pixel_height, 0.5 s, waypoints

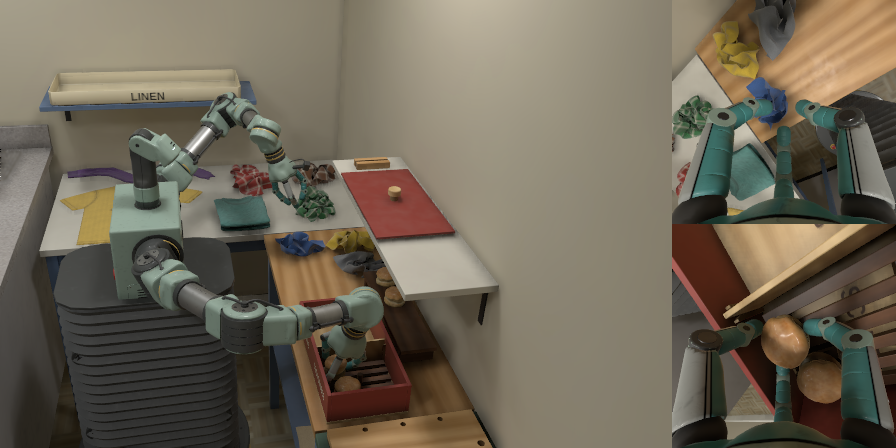R 43 1096 1256, -24 94 24, 63 34 -70, 52, tips 0 -35 146, 30 16 146, -30 16 146. L -87 925 1807, 37 93 4, 12 0 -99, 32, tips 0 24 146, 21 -12 146, -20 -12 146. Base. Camera 1156, 2 49 87, 100 -4 0

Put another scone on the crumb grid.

R334367052502500502485t500501500i499500500m501500500 L294199231500500500501t500500500i500500500m500500500 B500500500
